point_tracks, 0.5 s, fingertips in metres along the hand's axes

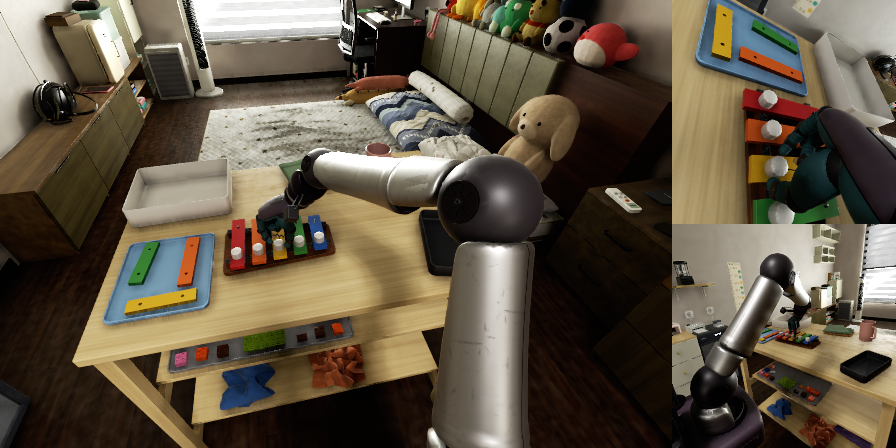R -137 41 774, 1 75 66, -96 -17 21, 17, tips 15 24 124, 15 69 126, 7 43 67, -10 41 59, -22 40 53. Camera 612, 0 -75 -67
0: (269.7, 199.6, 0.695)
1: (284.3, 241.6, 0.770)
2: (269.9, 238.9, 0.778)
3 thumb: (0.015, 0.024, 0.124)
4 index: (0.015, 0.069, 0.126)
5 middle: (0.007, 0.043, 0.067)
6 ring: (-0.010, 0.041, 0.059)
7 little: (-0.022, 0.040, 0.053)

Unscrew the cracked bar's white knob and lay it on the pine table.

0: (271.2, 199.5, 0.694)
1: (279.2, 245.2, 0.760)
2: (276.3, 234.8, 0.787)
3 thumb: (0.015, 0.024, 0.125)
4 index: (0.015, 0.069, 0.125)
5 middle: (0.007, 0.042, 0.072)
6 ring: (-0.010, 0.041, 0.064)
7 little: (-0.021, 0.039, 0.059)
